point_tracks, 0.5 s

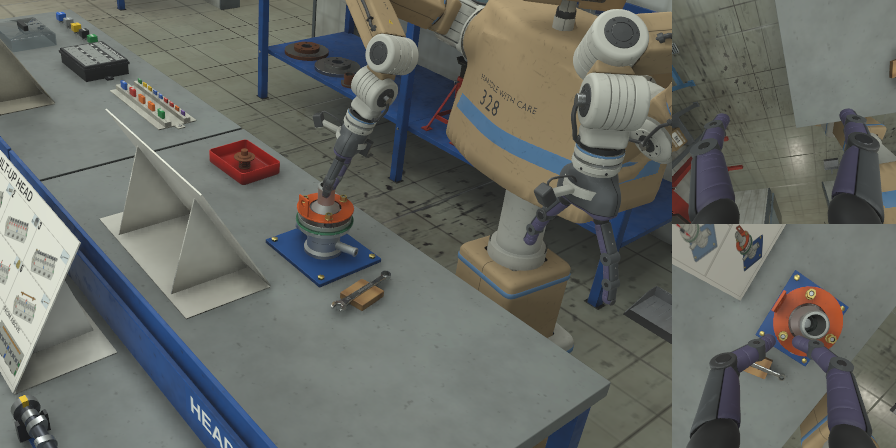R -10 -75 1561, -35 76 55, 35 -44 82, 19, tips 0 -18 146, 0 17 146. L 314 54 1039, -6 84 53, -50 -49 72, 126, tips 0 75 146, 0 -74 147. Base. Camera 961, 6 -84 -53
0: (351.2, 137.8, 1.495)
1: (326.4, 190.1, 1.545)
2: (333.2, 182.3, 1.577)
3: (0.000, -0.018, 0.146)
4: (0.000, 0.017, 0.146)
10: (588.8, 185.4, 0.975)
11: (530.9, 235.6, 1.091)
12: (608.4, 292.8, 0.987)
13: (0.000, 0.075, 0.146)
14: (0.000, -0.074, 0.147)
base: (0.000, 0.000, 0.000)

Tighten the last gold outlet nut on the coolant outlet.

0: (353.0, 166.8, 1.519)
1: (327.3, 216.2, 1.572)
2: (332.7, 207.1, 1.604)
10: (587.0, 184.6, 0.976)
11: (529.4, 234.8, 1.092)
12: (606.7, 291.9, 0.988)
